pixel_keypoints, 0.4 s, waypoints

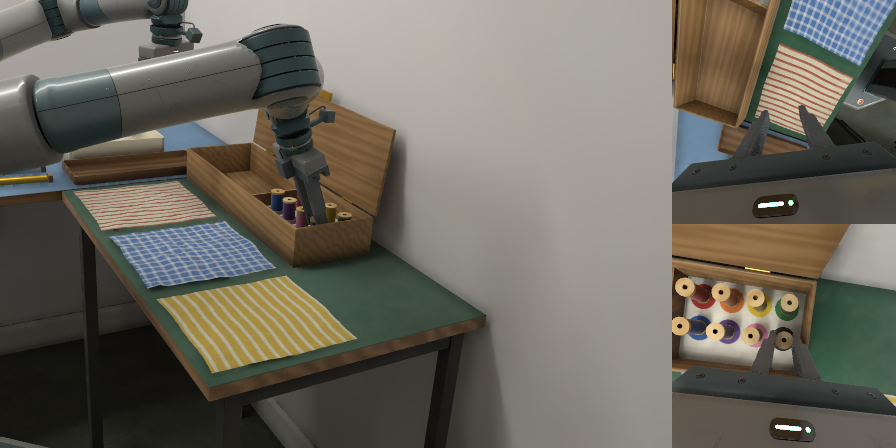R -37 -6 1489, 21 83 52, 52 36 -78, 28. L -373 -233 1655, -8 93 37, -47 29 -83, 54. Base. Camera 1382, 8 -93 -37

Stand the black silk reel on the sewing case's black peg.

R466417500473486504489502496 L331261500 B500500500
